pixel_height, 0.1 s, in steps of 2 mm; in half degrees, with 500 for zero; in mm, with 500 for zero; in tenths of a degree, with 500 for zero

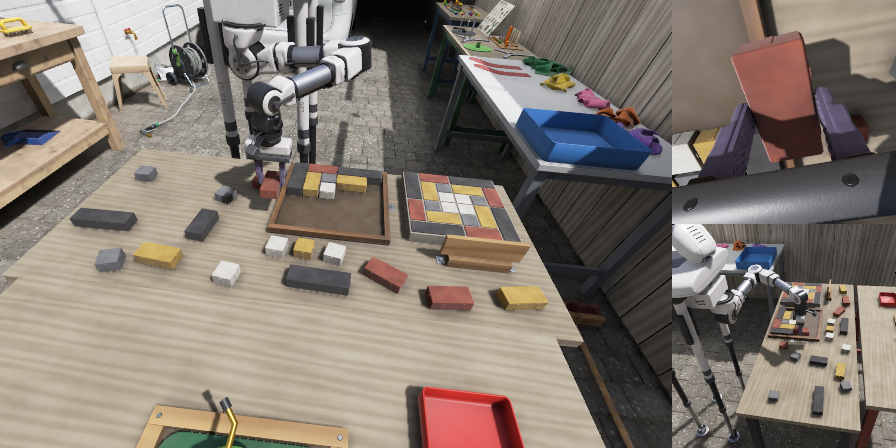R -149 507 724, -1 100 0, -100 -1 5, 49. Base. Camera 1405, 4 68 74, 100 -6 0

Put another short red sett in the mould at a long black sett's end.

R286182445500504500490 B500500500
